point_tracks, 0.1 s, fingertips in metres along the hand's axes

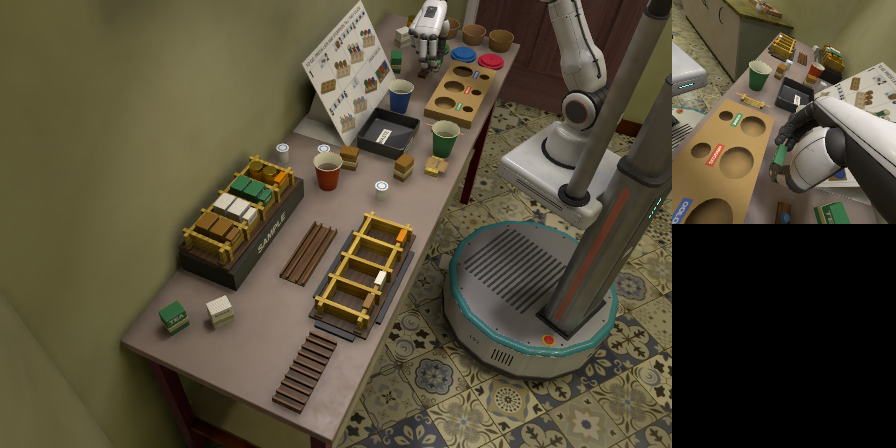R 334 -541 1930, 15 74 66, -54 62 -57, 35, tips 22 37 177, 34 94 178, 9 94 178, -14 58 83, -30 58 75. Base. Camera 1188, 1 -67 -75
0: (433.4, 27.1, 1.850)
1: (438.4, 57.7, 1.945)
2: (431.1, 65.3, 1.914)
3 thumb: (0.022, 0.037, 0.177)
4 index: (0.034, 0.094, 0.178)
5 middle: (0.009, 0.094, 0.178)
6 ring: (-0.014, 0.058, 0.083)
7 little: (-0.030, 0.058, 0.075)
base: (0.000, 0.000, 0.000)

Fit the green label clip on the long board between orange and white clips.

0: (431.8, 28.1, 1.808)
1: (435.8, 60.4, 1.898)
2: (430.5, 66.0, 1.876)
3 thumb: (0.023, 0.049, 0.174)
4 index: (0.033, 0.089, 0.177)
5 middle: (0.009, 0.089, 0.176)
6 ring: (-0.015, 0.059, 0.080)
7 little: (-0.030, 0.058, 0.073)
